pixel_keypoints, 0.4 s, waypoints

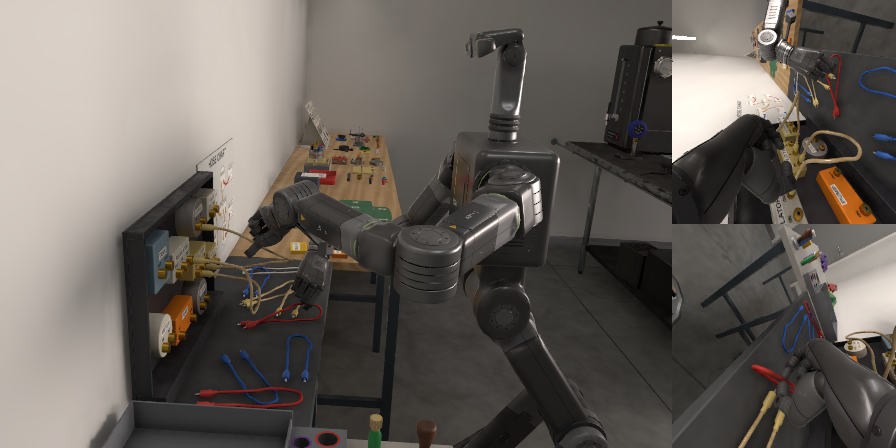R -85 212 1533, -45 86 22, 10 30 -95, 0, tips 17 36 106, 19 52 108, 6 45 63, -10 43 56, -22 42 51. L -179 58 1269, -73 59 35, -21 28 -94, 9, tips 18 -29 106, 18 -64 108, 7 -43 74, -10 -40 66, -22 -39 60. Base. Camera 1513, 4 -95 -29

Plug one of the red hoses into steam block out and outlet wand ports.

R487582508466638507466644508t501508496i501493496m500500500r500500500l500500500 L454489500412542503416536498t500500500i500500500m500500499r500500500l500500500 B500500500
